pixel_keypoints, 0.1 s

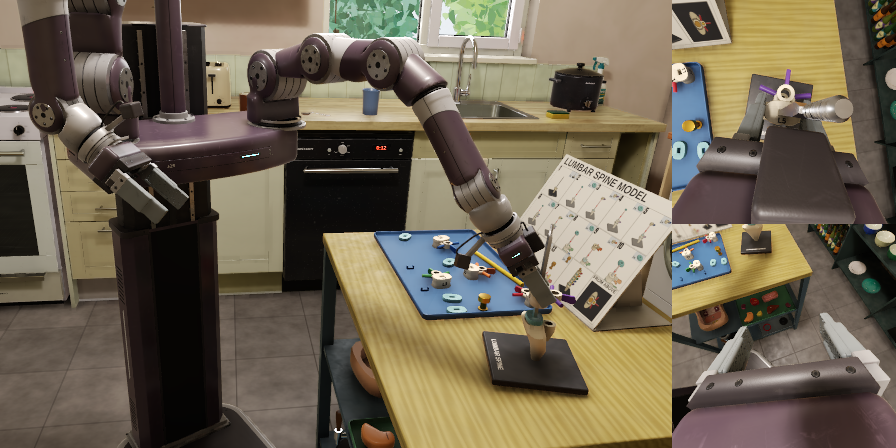R -271 -30 936, 74 66 11, -6 24 -97, 94. L 367 119 1034, 58 78 23, -12 36 -92, 49. Base. Camera 627, 4 -93 -36

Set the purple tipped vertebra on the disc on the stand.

R274396500 L667537508705626512699601503 B500500500
